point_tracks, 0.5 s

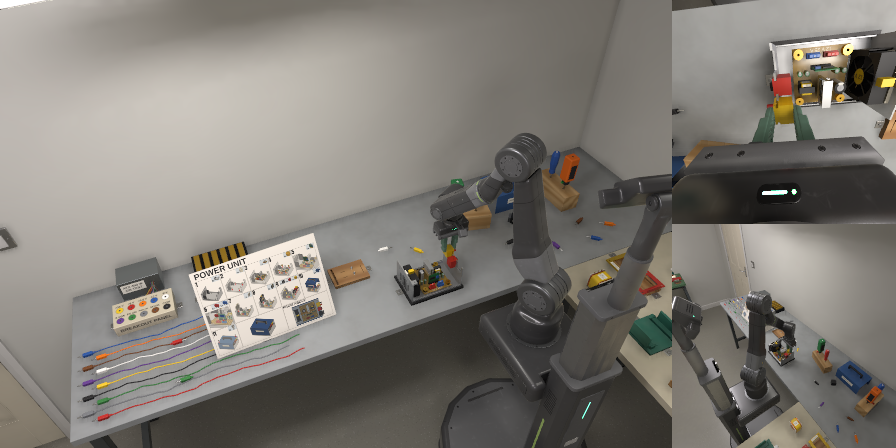R 395 79 1865, 7 73 68, -94 28 -20, 26. Base. Camera 1470, -8 -74 -67
0: (450.4, 220.6, 1.783)
1: (453.5, 243.8, 1.870)
2: (441.8, 247.5, 1.860)
base: (0.000, 0.000, 0.000)

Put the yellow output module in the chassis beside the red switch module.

0: (450.0, 225.7, 1.800)
1: (449.9, 249.7, 1.883)
2: (444.9, 251.3, 1.879)
